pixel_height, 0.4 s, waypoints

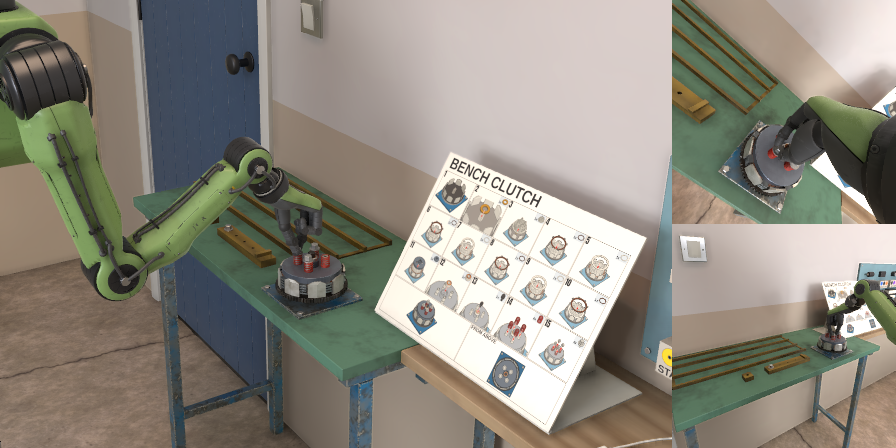R -65 745 1626, 5 100 -3, 78 -2 63, 0, tips 8 38 125, 23 53 125, 7 44 69, -10 42 61. Base. Camera 844, 0 40 92, 100 -1 0

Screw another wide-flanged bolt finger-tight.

R297246098499499500500t513516493i497487494m500500501r500500499 B500500500
